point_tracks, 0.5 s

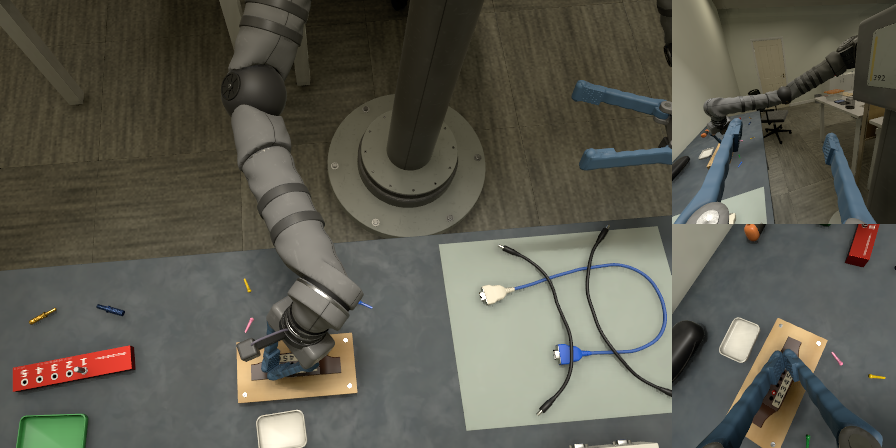R -101 235 923, -35 57 74, -64 -72 26, 0. L 351 -141 791, -98 -12 13, 17 -80 58, 124. Camera 1001, -1 -32 -95
0: (295.1, 335.1, 0.834)
1: (276.9, 371.2, 0.920)
2: (269.4, 361.5, 0.925)
10: (675.7, 131.1, 0.776)
11: (580.7, 89.0, 0.833)
12: (589.8, 160.2, 0.749)

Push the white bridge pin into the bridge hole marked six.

0: (295.6, 336.1, 0.842)
1: (277.7, 371.5, 0.928)
2: (270.3, 362.0, 0.933)
10: (675.6, 131.4, 0.776)
11: (580.7, 89.3, 0.833)
12: (589.7, 160.5, 0.749)
